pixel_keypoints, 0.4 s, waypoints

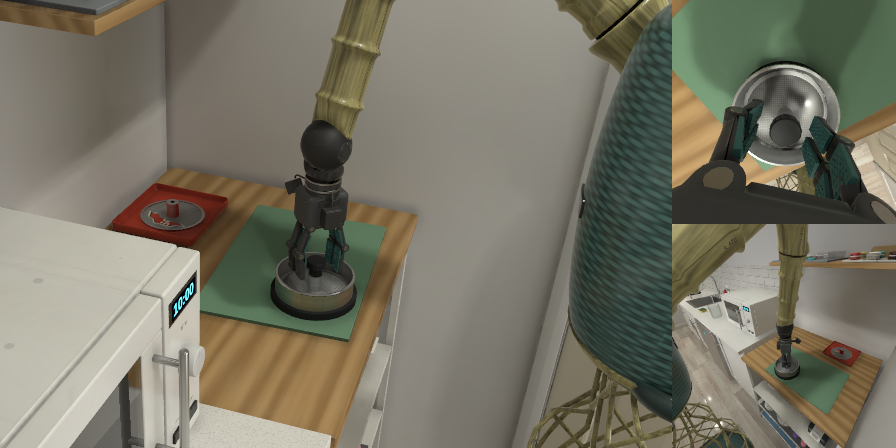R -36 68 1475, -9 87 48, 88 -16 44, 62. Base. Camera 860, 8 -87 -48

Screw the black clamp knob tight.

R484467501474571489484538512 B500500500
